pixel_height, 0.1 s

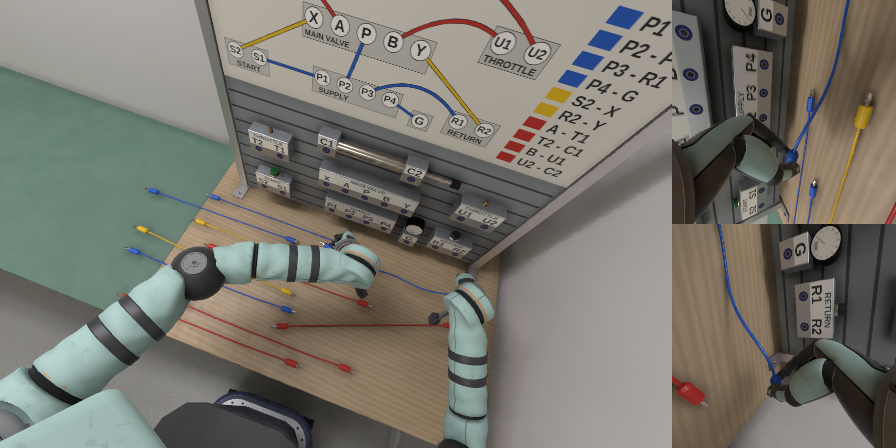R 413 726 229, 55 82 -14, 12 9 99, 2, tips 14 29 105, 14 51 106, 5 38 53. L 63 722 345, -55 80 21, -49 -11 -86, 2, tips 12 -28 104, 14 -49 105, 6 -37 53. Base. Camera 809, 9 86 50, 99 -11 0

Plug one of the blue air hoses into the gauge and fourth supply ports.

R461286122494483504498t501513496i502486495m500500500 L333244130492518502498t502488497i502511496m500500500 B500500500
